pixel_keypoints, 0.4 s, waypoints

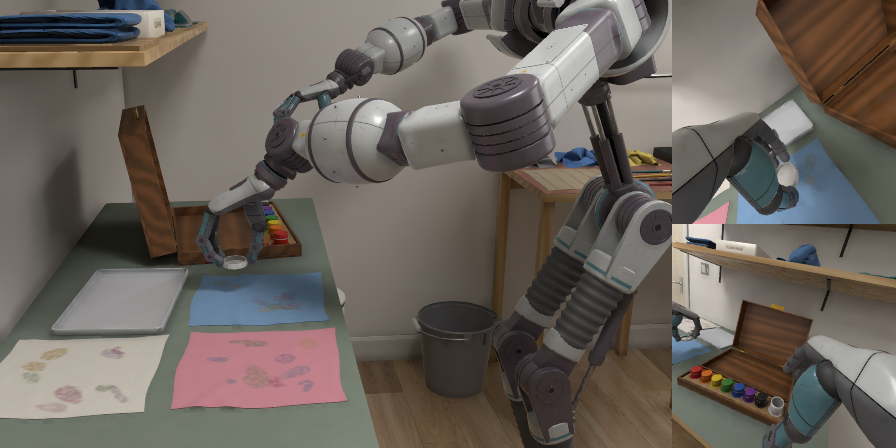R -84 -233 1969, -16 98 -12, -93 -19 -33, 99, tips 22 -1 154, 30 118 155, 5 117 155. L -199 59 1464, -3 96 28, 100 2 3, 40, tips 22 -24 153, 30 -85 154, 5 -85 155. Base. Camera 553, 0 -96 -29

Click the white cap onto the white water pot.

R470308477480382469441361468t500504500i500495500m500495500 L395442495409531497386531497t500492499i500502500m500503499
